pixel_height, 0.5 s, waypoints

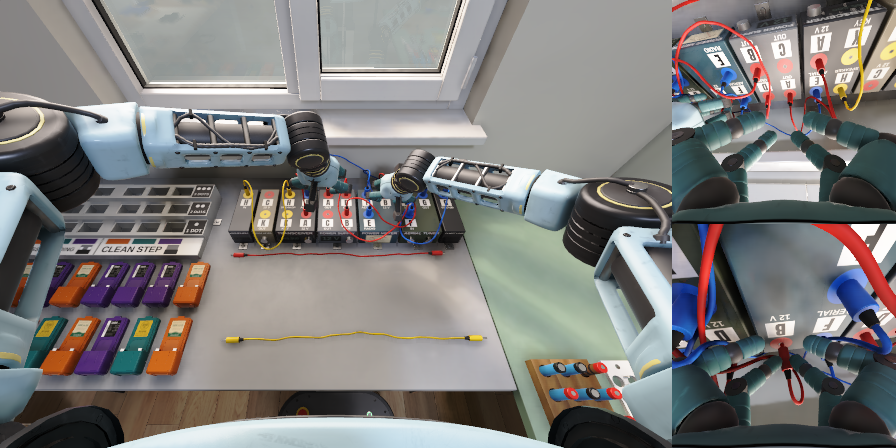R 146 555 522, -10 86 50, -99 -12 0, 33, tips 19 -24 109, 19 24 109, -19 13 131, -19 -9 129. L -26 439 449, 10 88 47, -98 1 18, 32, tips 19 24 109, 19 -24 109, -19 -16 131, -19 16 131. Base. Head 0 53. Camera 636, 0 80 60, 100 0 0

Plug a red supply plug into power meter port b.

R385195080500500501499t500500500i500499500m500483493r500514493 L324183197500500500501i500500500m500500500r500500499 B500500500
